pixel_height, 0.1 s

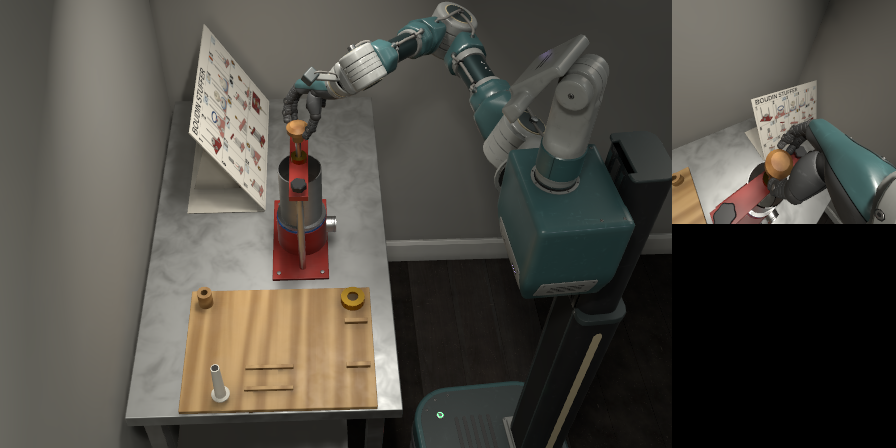R -77 1068 1224, -30 94 -19, -54 0 84, 45, tips 15 17 125, 25 77 126, 5 77 126, -10 43 56, -22 42 51. Base. Camera 1428, 0 75 67, 100 0 0

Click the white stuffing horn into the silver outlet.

R300118374500500500517t500491500i499509500m501509500r500498504l500498505 B500500500
